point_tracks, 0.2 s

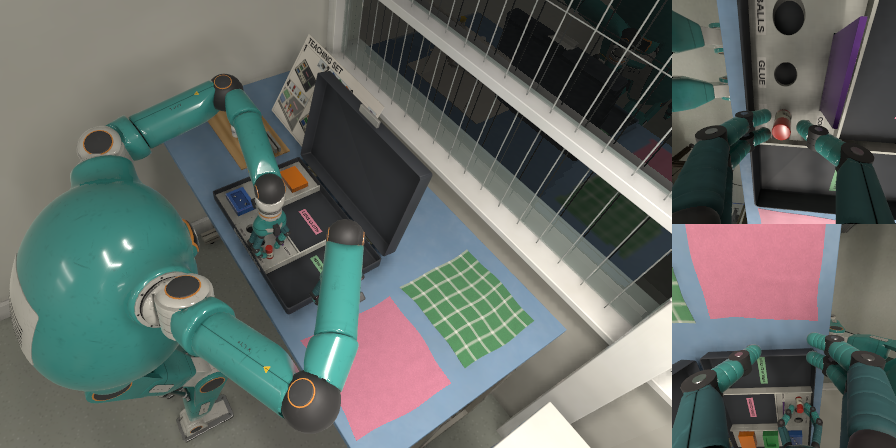R 2 166 1072, -7 60 80, -83 41 -38, 50, tips 0 -34 145, 12 33 147, -12 33 147. L -182 65 1285, -11 63 77, 83 -36 42, 27, tips 0 23 145, 12 -22 146, -12 -22 146. Base. Camera 1129, 7 -60 -80
0: (339.8, 268.4, 0.976)
1: (348.3, 288.5, 1.085)
2: (322.8, 302.8, 1.059)
3: (0.000, -0.034, 0.145)
4: (0.012, 0.033, 0.147)
5: (-0.012, 0.033, 0.147)
10: (268.8, 218.9, 1.193)
11: (276.3, 243.5, 1.295)
12: (260.9, 250.1, 1.275)
13: (0.000, 0.023, 0.145)
14: (0.012, -0.022, 0.146)
15: (-0.012, -0.022, 0.146)
base: (0.000, 0.000, 0.000)

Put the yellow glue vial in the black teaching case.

0: (339.9, 268.5, 0.976)
1: (348.4, 288.6, 1.085)
2: (322.9, 302.9, 1.059)
3: (0.000, -0.035, 0.145)
10: (268.1, 212.4, 1.174)
11: (276.2, 237.7, 1.277)
12: (259.7, 244.7, 1.256)
13: (0.000, 0.026, 0.145)
14: (0.012, -0.025, 0.146)
15: (-0.012, -0.025, 0.146)
